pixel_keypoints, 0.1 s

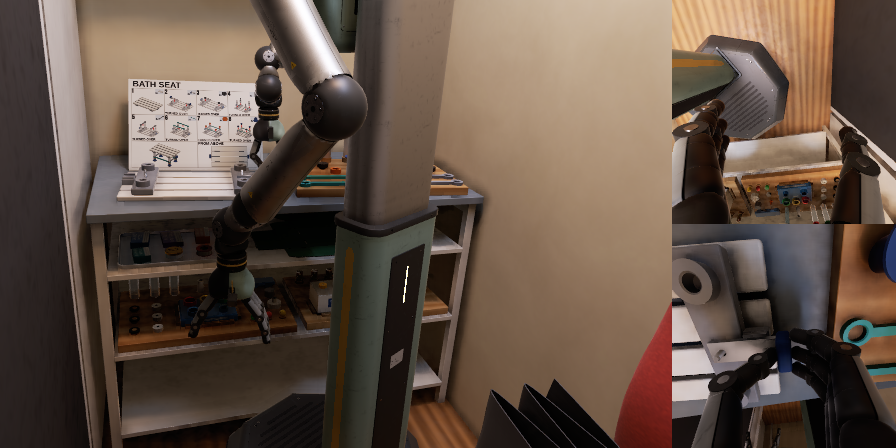R -199 -166 1651, -4 94 35, 97 -4 22, 12, tips 0 -15 144, 23 15 146, 0 15 146, -23 14 146. L -219 223 1160, -8 94 33, -99 -3 -14, 126, tips 0 76 145, 23 -74 147, 0 -74 147, -23 -74 147. Base. Camera 1301, 6 -93 -35

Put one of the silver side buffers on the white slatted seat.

R432355500425416499439415500t500499500i500501500m500501500r500501500 L395580500359657500430658500 B500500500
